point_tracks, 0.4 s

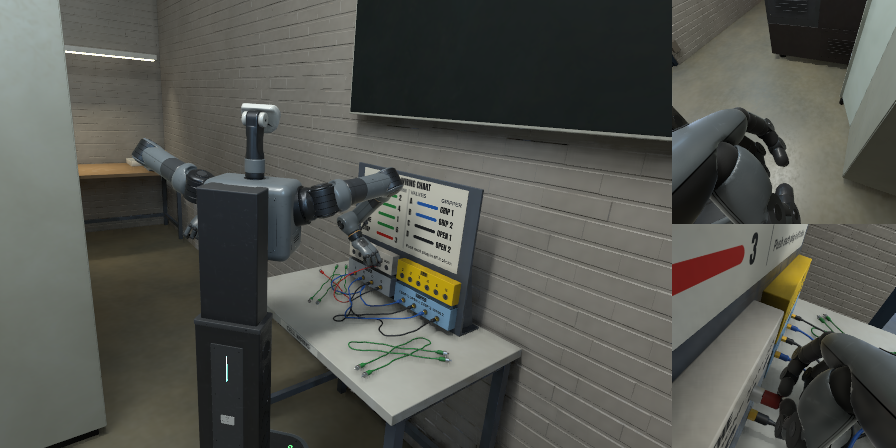R 161 179 1798, 23 87 44, 54 26 -80, 0, tips 15 41 108, 25 56 108, 6 44 71, -13 41 63. L -621 53 1807, -44 72 54, 25 -48 84, 8, tips 17 -29 107, 25 -64 108, 6 -43 74, -13 -40 67. Base. Camera 807, 6 -96 -27
0: (366.9, 240.9, 1.746)
1: (371.0, 263.8, 1.806)
2: (373.8, 265.4, 1.790)
3: (0.015, 0.041, 0.108)
4: (0.025, 0.056, 0.108)
5: (0.006, 0.044, 0.071)
6: (-0.013, 0.041, 0.063)
10: (198.6, 215.0, 1.743)
11: (193.1, 233.7, 1.819)
12: (189.7, 236.9, 1.796)
13: (0.017, -0.029, 0.107)
14: (0.025, -0.064, 0.108)
15: (0.006, -0.043, 0.074)
16: (-0.013, -0.040, 0.067)
base: (0.000, 0.000, 0.000)

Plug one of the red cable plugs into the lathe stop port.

0: (366.0, 241.3, 1.744)
1: (370.2, 264.2, 1.804)
2: (373.0, 265.8, 1.788)
3: (0.018, 0.046, 0.105)
4: (0.025, 0.052, 0.107)
5: (0.006, 0.044, 0.070)
10: (199.0, 214.9, 1.744)
11: (193.4, 233.6, 1.820)
12: (189.9, 236.9, 1.796)
14: (0.026, -0.063, 0.108)
15: (0.006, -0.043, 0.075)
